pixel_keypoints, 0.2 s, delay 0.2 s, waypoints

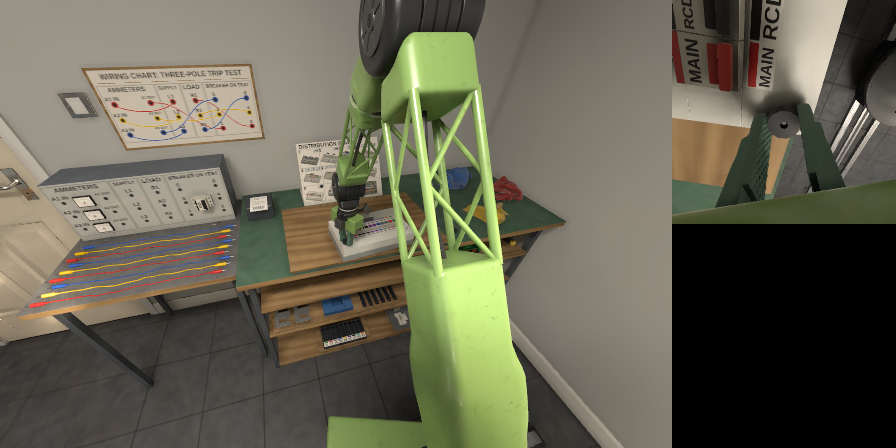R 38 70 902, 0 78 62, 69 45 -57, 27. Base. Head 3 38. Camera 694, 0 -78 -62

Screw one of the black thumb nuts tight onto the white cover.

R510488499509522500510532498 B500500500
